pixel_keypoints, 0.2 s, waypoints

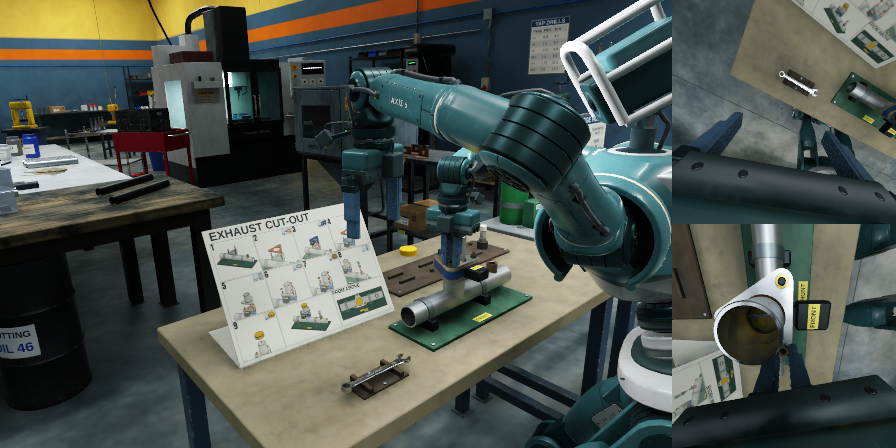R 265 83 1102, 3 96 27, 77 15 -62, 14. L 63 -4 782, 4 96 28, 60 -25 76, 110. Base. Camera 554, -4 -96 -28

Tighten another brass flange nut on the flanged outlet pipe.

R614477502608549503616554501 L536385499 B500500500
